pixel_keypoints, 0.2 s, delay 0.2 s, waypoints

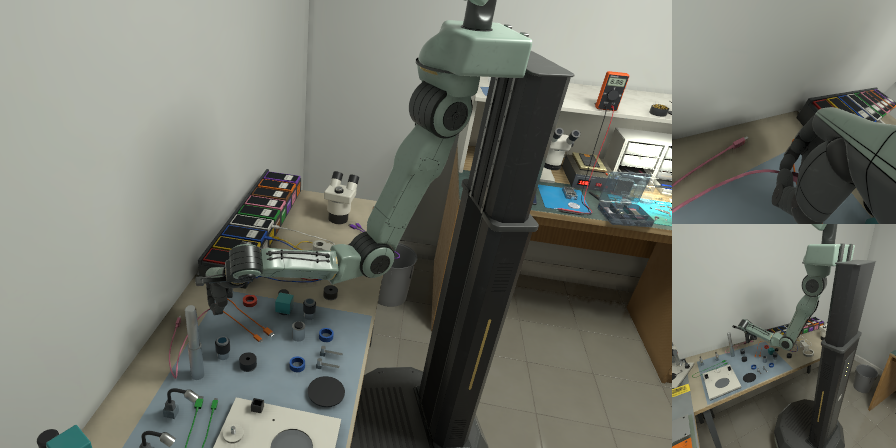R -327 227 1352, -23 87 43, -40 -49 78, 0, tips 22 47 129, 25 64 131, 8 53 81, -13 50 72. Base. Camera 1745, 6 -85 -52

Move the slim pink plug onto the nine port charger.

R392583501384639505387628511t501504498i501496497m500500500r500500500 B500500500
